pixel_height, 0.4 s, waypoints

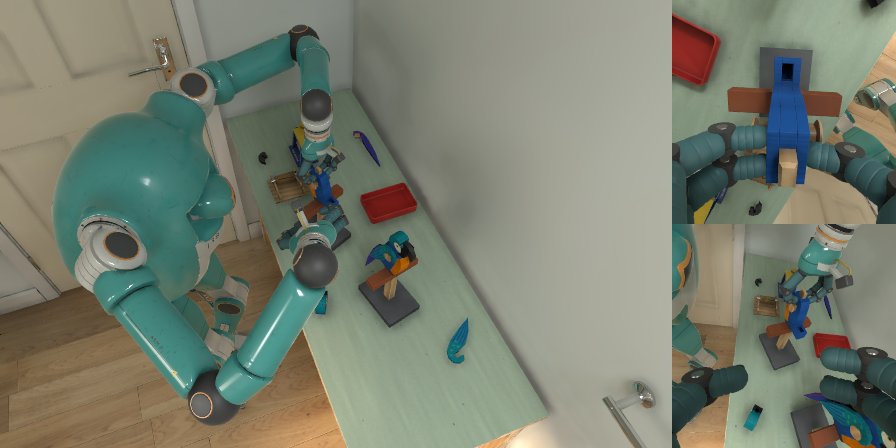R -58 852 638, -8 58 81, 90 -30 31, 49, tips 0 -34 131, 12 33 132, -12 33 132. L -50 1008 902, -1 100 -1, -72 -1 -69, 20, tips 0 21 129, 12 -17 130, -12 -17 130. Base. Camera 1249, -1 80 60, 100 1 0

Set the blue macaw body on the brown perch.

R310221397500500500501t500500501i500501500m500501500 L318175242500500500499t500501500i500499500m500499500
